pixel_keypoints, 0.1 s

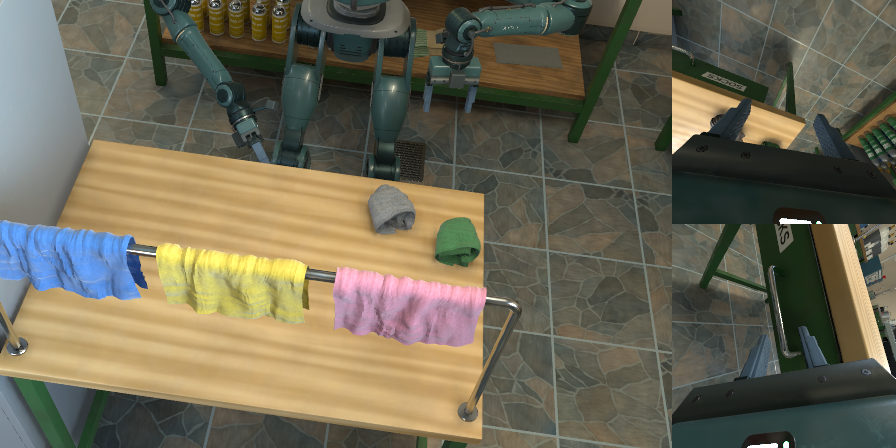R -172 -143 1977, 45 89 -5, 0 -5 -100, 40. L 260 -275 1830, -6 73 68, 100 0 9, 88. Base. Camera 2210, 7 -61 -79

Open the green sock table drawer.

R411354500433418500431414500 L618256500 B500500500
